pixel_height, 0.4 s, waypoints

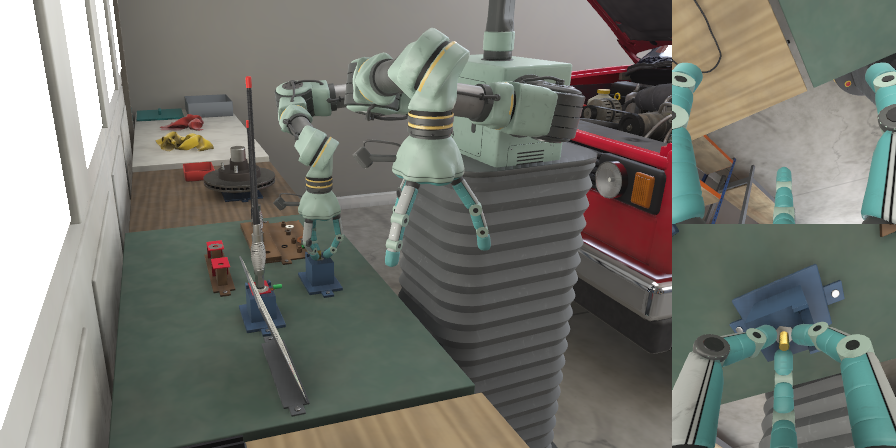R -40 538 1243, -1 100 0, 57 0 82, 16, tips 0 -16 147, 15 8 146, -14 7 147. L 125 314 773, 0 100 0, -36 0 93, 142, tips 0 82 147, 71 -41 147, -71 -41 147. Base. Camera 617, 0 35 94, 100 0 0

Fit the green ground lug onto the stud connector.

R319249084500500499502t500499500i500501500m498501500 L424237303 B500500500
